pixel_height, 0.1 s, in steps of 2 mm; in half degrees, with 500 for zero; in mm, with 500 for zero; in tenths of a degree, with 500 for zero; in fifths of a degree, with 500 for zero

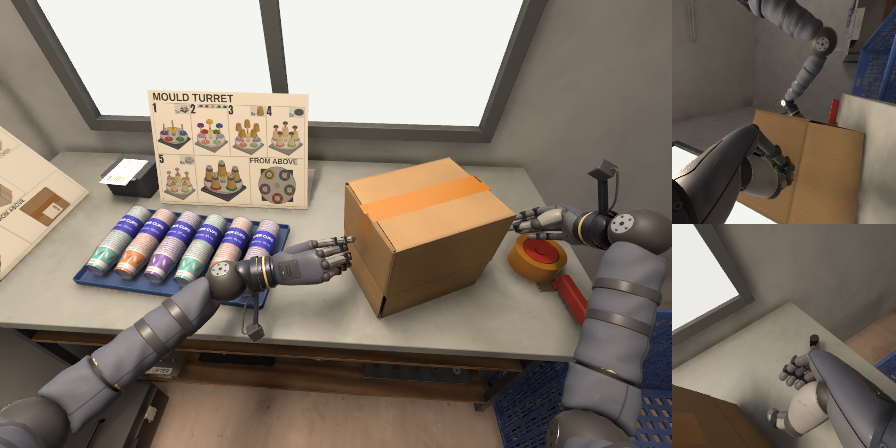R 385 484 473, -66 63 40, 68 28 68, 42, tips 15 18 124, 21 76 126, 4 75 126, -12 76 122, -27 78 109. L 16 499 379, 72 39 57, -66 63 41, 0, tips 14 -39 124, 21 -48 125, 4 -49 125, -12 -51 122, -28 -90 109. Base. Head 4 46. Camera 1391, 0 72 70, 100 0 0

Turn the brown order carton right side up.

R502215452517488517499t500500500i500501500m500500500r500499500l500499500 L343261446t500497499i500498500m500500500r500499500l500500500 B500500500
